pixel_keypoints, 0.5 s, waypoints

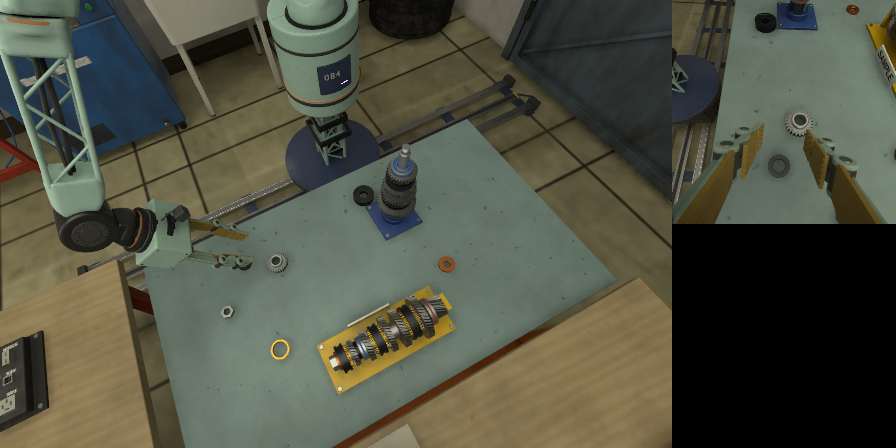R -250 61 850, 58 20 79, 30 85 -43, 62. Camera 1618, -7 -43 -90

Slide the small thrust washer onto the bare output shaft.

R358533527396522524402564525
